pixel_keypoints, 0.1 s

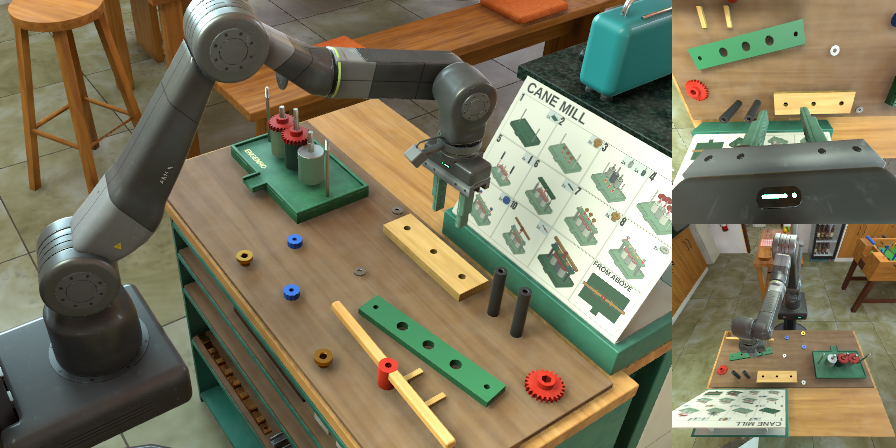R 193 -21 1305, -1 77 64, -60 -51 61, 46. Base. Camera 1019, 1 -78 -63

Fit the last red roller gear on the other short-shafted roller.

R642426479648530479620500480 B500500500
